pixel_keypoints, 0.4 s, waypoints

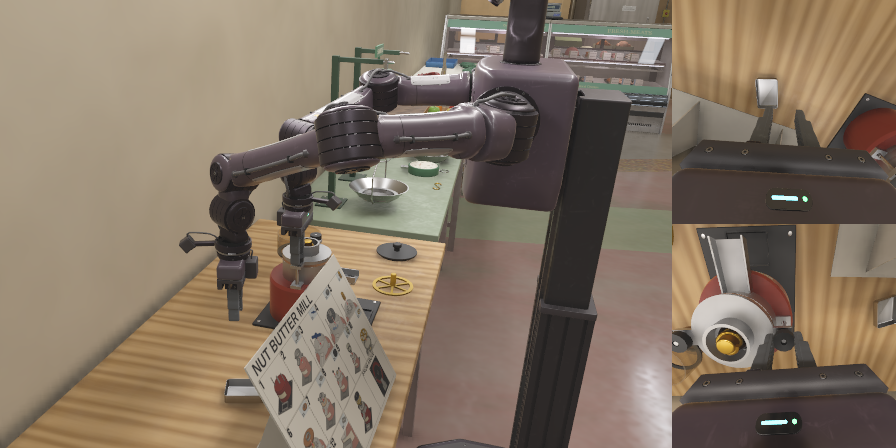R -90 75 1398, -3 93 37, -20 35 -91, 27. L -200 170 1194, -3 93 37, 1 -37 93, 30. Base. Camera 780, 3 -93 -37

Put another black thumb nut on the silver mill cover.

R461476500464540505457556496 L398544501401617500397636500 B501500500
